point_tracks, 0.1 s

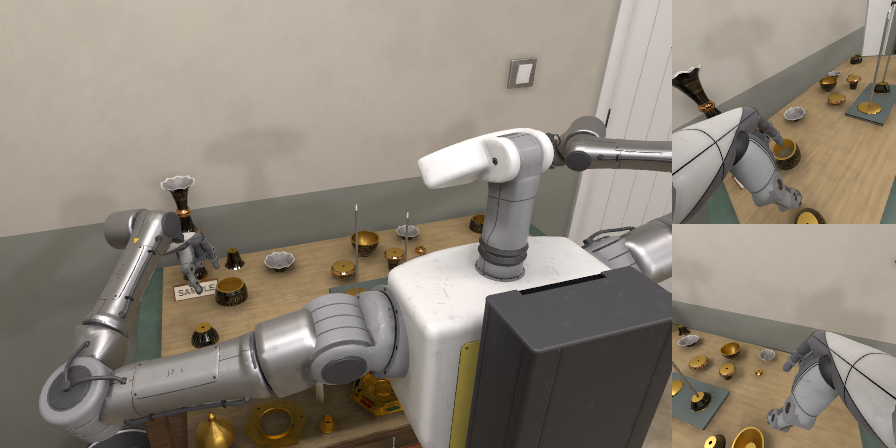R 419 -78 1272, -46 83 31, -27 -46 85, 41, tips 12 11 134, 16 90 135, 7 47 80, -11 43 71. L -295 118 1164, 35 82 44, -19 53 -83, 48, tips 11 -7 134, 16 -95 135, 7 -47 80, -11 -43 71. Base. Camera 1593, -3 -88 -48
0: (528.7, 150.2, 1.235)
1: (508.1, 197.1, 1.246)
2: (494.8, 187.2, 1.298)
3: (0.012, 0.011, 0.134)
4: (0.016, 0.090, 0.135)
5: (0.007, 0.047, 0.080)
6: (-0.011, 0.043, 0.071)
10: (181.3, 231.9, 1.110)
11: (200.7, 283.7, 1.135)
12: (212.5, 265.5, 1.192)
13: (0.011, -0.007, 0.134)
14: (0.016, -0.095, 0.135)
15: (0.007, -0.047, 0.080)
16: (-0.011, -0.043, 0.071)
base: (0.000, 0.000, 0.000)

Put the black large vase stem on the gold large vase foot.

0: (528.3, 150.6, 1.235)
1: (507.7, 197.6, 1.246)
2: (494.4, 187.7, 1.298)
10: (165.0, 251.2, 1.094)
11: (188.4, 302.2, 1.119)
12: (197.4, 283.5, 1.177)
13: (0.012, -0.006, 0.133)
15: (0.007, -0.047, 0.081)
16: (-0.011, -0.044, 0.072)
